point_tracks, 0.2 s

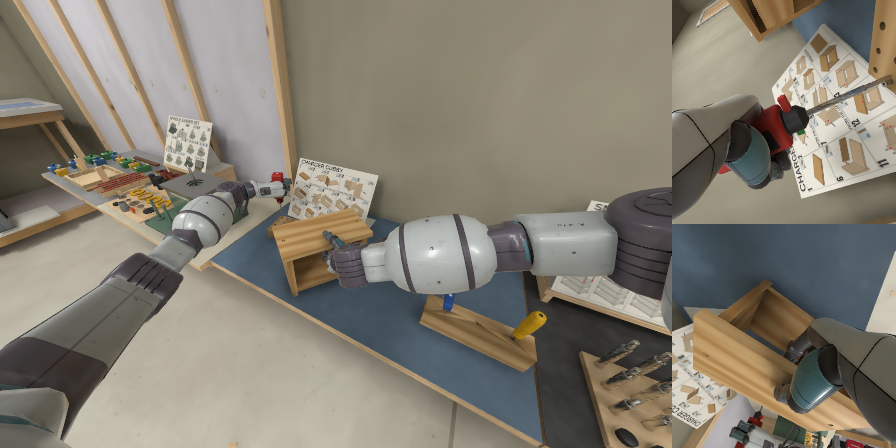R -30 51 731, -40 -56 73, 1 79 61, 11, tips 21 41 152, 33 72 154, 5 73 154. L -218 -187 1001, 32 -49 81, -94 -10 32, 0, tips 13 -56 140, 27 -38 131, 8 -44 97. Base. Head 18 37. Camera 1448, 0 -80 -60
0: (341.5, 264.1, 0.644)
1: (325.8, 235.0, 0.722)
2: (326.1, 242.2, 0.741)
3: (0.021, 0.041, 0.152)
4: (0.033, 0.072, 0.154)
5: (0.005, 0.073, 0.154)
10: (271.4, 191.0, 0.904)
11: (284.3, 181.0, 1.004)
12: (288.2, 181.1, 0.998)
13: (0.013, -0.056, 0.140)
14: (0.027, -0.038, 0.131)
15: (0.008, -0.044, 0.097)
base: (0.000, 0.000, 0.000)
head: (0.318, 0.645)

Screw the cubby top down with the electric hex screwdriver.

0: (341.5, 264.0, 0.644)
1: (325.8, 236.2, 0.724)
2: (326.0, 240.8, 0.737)
3: (0.025, 0.077, 0.136)
4: (0.029, 0.049, 0.144)
5: (0.007, 0.060, 0.147)
10: (272.1, 190.5, 0.904)
11: (284.9, 180.5, 1.004)
12: (288.9, 180.7, 0.998)
13: (0.017, -0.075, 0.133)
14: (0.027, -0.035, 0.128)
15: (0.009, -0.039, 0.093)
